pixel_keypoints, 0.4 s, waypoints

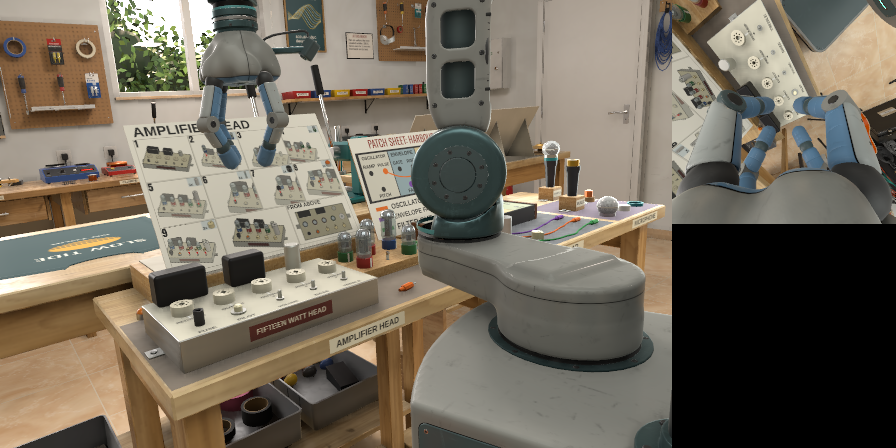R -122 -97 679, 7 97 21, -61 21 -76, 42, tips 0 -30 157, 30 0 157, 0 30 157, -30 0 157. Base. Camera 306, -7 -97 -22

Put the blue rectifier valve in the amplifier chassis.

R474311690494417670464424697t500500500i500500500m500500500r500500500 B500500500
